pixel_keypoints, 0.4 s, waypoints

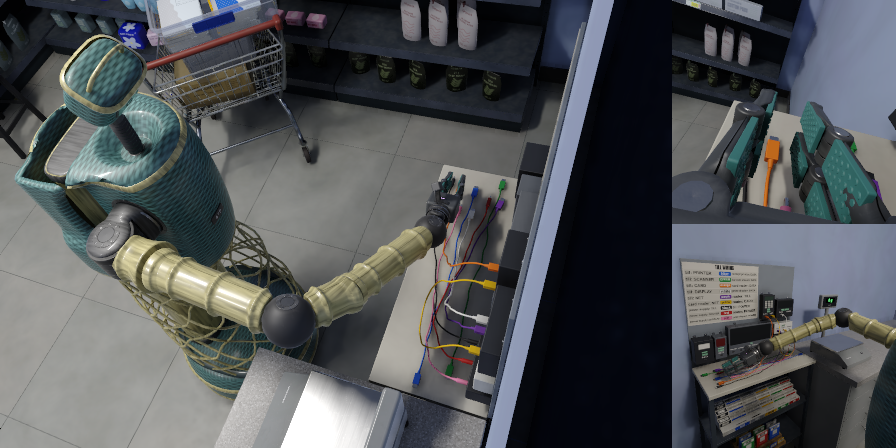R 342 -117 1724, 42 -59 69, 91 25 -33, 25. Base. Camera 1503, -15 -54 -83

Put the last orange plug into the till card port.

R607476505609438505625442506 B500500500
